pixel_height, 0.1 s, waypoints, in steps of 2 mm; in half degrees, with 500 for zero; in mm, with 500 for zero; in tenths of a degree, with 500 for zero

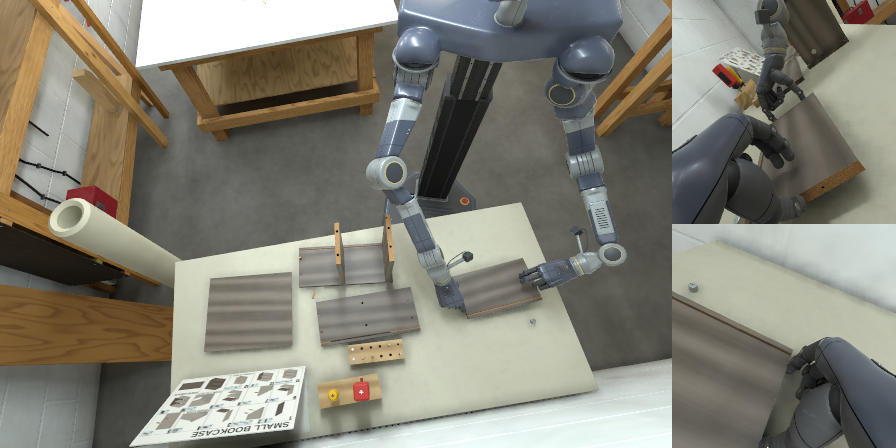R 325 1236 245, 37 93 8, 22 0 -97, 52, tips 13 1 125, 14 92 125, 6 43 74, -10 40 66, -22 39 59. L 554 1197 299, -35 93 -9, 91 36 21, 36, tips 14 -18 125, 24 -69 125, 6 -69 125, -10 -40 66, -22 -39 59. Base. Camera 2031, -7 91 40, 100 8 0

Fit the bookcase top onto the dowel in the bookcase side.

R458296398500500500498t503502500i502497500m500500499r500500499l500500499 L530274437501500497483t501483497i500499501m500499501r500500501l500500501 B500500500
